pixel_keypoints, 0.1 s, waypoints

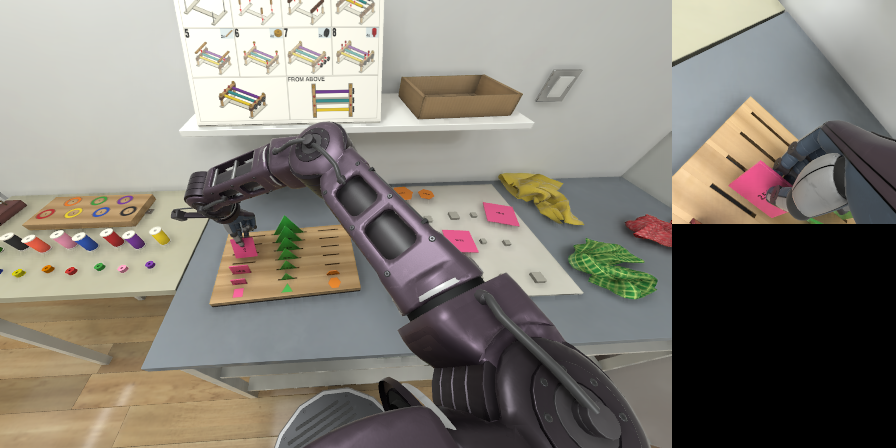R -252 48 601, 9 88 48, -4 -47 88, 1, tips 13 34 104, 20 46 105, 5 47 105, -8 35 51, -18 34 46. Base. Head -28 47. Camera 555, 0 -68 -73

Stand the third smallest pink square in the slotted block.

R387467507402530516403526504t499502499i500499499m499498499r500500499l501500499 B500500500 E495501
